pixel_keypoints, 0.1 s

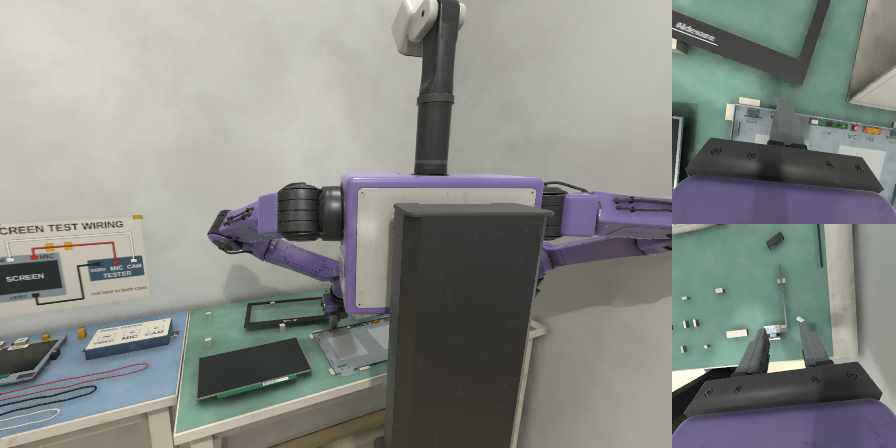R 559 265 1004, -19 80 57, 91 -8 41, 44. L -9 314 976, -17 79 58, 93 -7 37, 0. Base. Camera 538, 1 -98 -21

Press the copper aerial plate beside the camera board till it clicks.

L503611502500647503492649500 B500500500
